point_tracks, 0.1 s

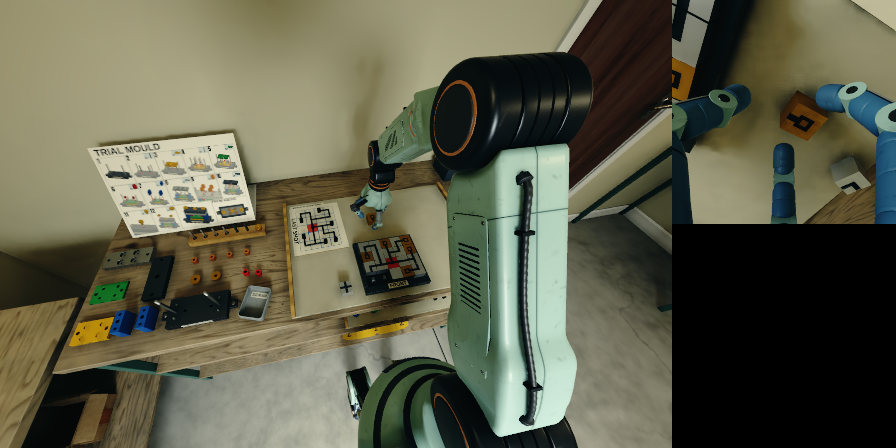R 121 -22 774, -1 60 80, -16 -79 59, 54, tips 0 -35 147, 30 17 147, -31 17 147. Base. Camera 682, 0 -59 -80
0: (376.2, 191.2, 0.678)
1: (373.8, 225.3, 0.752)
2: (368.2, 208.3, 0.796)
3: (0.000, -0.035, 0.147)
4: (0.030, 0.017, 0.147)
5: (-0.031, 0.017, 0.147)
base: (0.000, 0.000, 0.000)

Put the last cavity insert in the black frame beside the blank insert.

0: (377.6, 187.4, 0.702)
1: (375.0, 220.8, 0.776)
2: (369.7, 204.5, 0.820)
